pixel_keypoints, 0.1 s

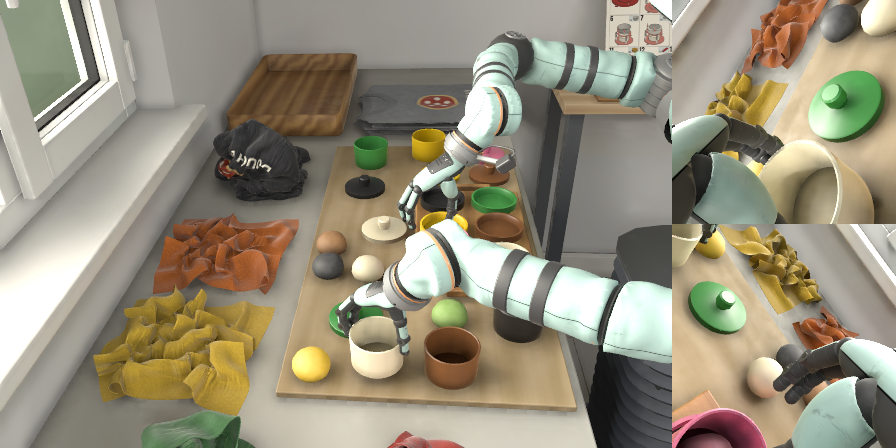R 157 -7 1074, 5 84 54, -99 11 -7, 50, tips 13 8 105, 20 71 105, 5 71 105. L 57 158 906, 4 85 53, 84 25 -47, 73, tips 12 4 105, 20 -82 106, 5 -82 105. Base. Camera 690, -5 -85 -53

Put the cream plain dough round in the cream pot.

R583396500602486504559499495t501496500i500503500m500503500 L545520486571642489523613485t501494501i499505501m500502500 B500500500
